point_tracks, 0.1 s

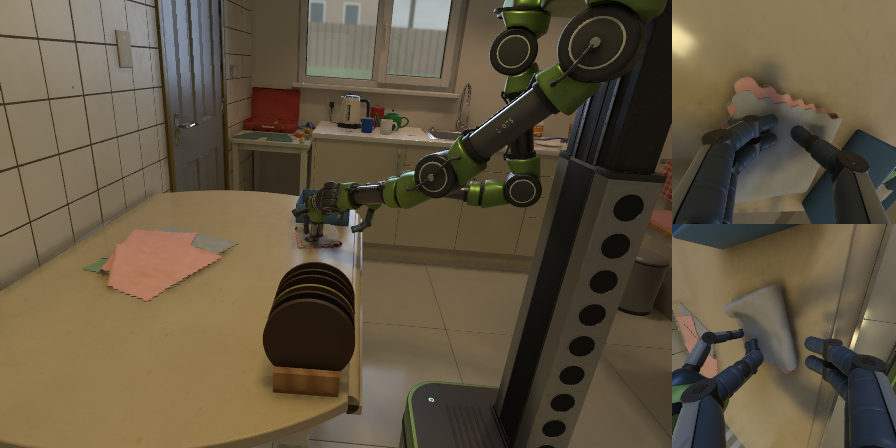R 41 -5 1393, -64 73 24, 77 57 29, 45, tips 0 -31 145, 12 31 146, -12 30 146. L -91 33 1378, -25 71 66, -42 -69 59, 13, tips 0 16 145, 12 -15 146, -12 -14 147. Base. Camera 1342, 6 -93 -36
0: (370.5, 195.0, 1.364)
1: (339.8, 216.1, 1.384)
2: (354.3, 227.1, 1.402)
3: (0.000, -0.031, 0.145)
4: (0.012, 0.031, 0.146)
5: (-0.012, 0.030, 0.146)
10: (315.6, 206.5, 1.299)
11: (305.8, 229.5, 1.387)
12: (309.6, 236.6, 1.368)
13: (0.000, 0.016, 0.145)
14: (0.012, -0.015, 0.146)
15: (-0.012, -0.014, 0.147)
base: (0.000, 0.000, 0.000)

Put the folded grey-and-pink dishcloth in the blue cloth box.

0: (370.5, 195.0, 1.364)
1: (339.7, 216.1, 1.384)
2: (354.2, 227.1, 1.402)
10: (315.6, 207.4, 1.299)
11: (305.7, 230.3, 1.388)
12: (309.6, 237.5, 1.368)
14: (0.012, -0.015, 0.147)
15: (-0.012, -0.015, 0.147)
